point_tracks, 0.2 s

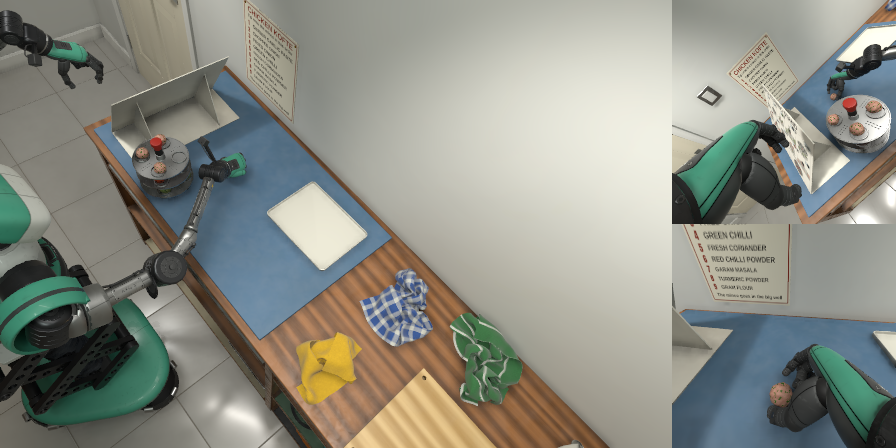R -381 -218 1607, -42 -3 91, 84 -39 37, 32, tips 15 14 124, 15 79 125, 6 44 75, -10 40 67, -22 39 60. L -729 -415 1314, -12 50 86, -85 39 -35, 56, tips 15 -11 124, 24 -83 125, 7 -82 125, -10 -40 66, -22 -39 60. Base. Camera 1354, 13 -51 -85
0: (235.2, 158.5, 1.498)
1: (221.1, 164.3, 1.598)
2: (234.6, 159.2, 1.617)
3: (0.015, 0.014, 0.124)
4: (0.015, 0.079, 0.125)
5: (0.006, 0.044, 0.075)
6: (-0.010, 0.040, 0.067)
7: (-0.022, 0.039, 0.060)
10: (68.2, 45.5, 1.211)
11: (70.2, 83.9, 1.300)
12: (97.6, 76.5, 1.327)
13: (0.015, -0.011, 0.124)
14: (0.024, -0.083, 0.125)
15: (0.007, -0.082, 0.125)
16: (-0.010, -0.040, 0.066)
17: (-0.022, -0.039, 0.060)
base: (0.000, 0.000, 0.000)

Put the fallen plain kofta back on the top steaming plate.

0: (235.4, 160.8, 1.509)
1: (222.4, 166.0, 1.610)
2: (234.0, 161.7, 1.627)
3: (0.015, 0.019, 0.124)
4: (0.015, 0.074, 0.125)
5: (0.006, 0.043, 0.075)
7: (-0.021, 0.039, 0.060)
10: (68.1, 45.5, 1.211)
11: (70.1, 83.9, 1.300)
12: (97.5, 76.5, 1.327)
15: (0.007, -0.083, 0.125)
17: (-0.021, -0.039, 0.060)
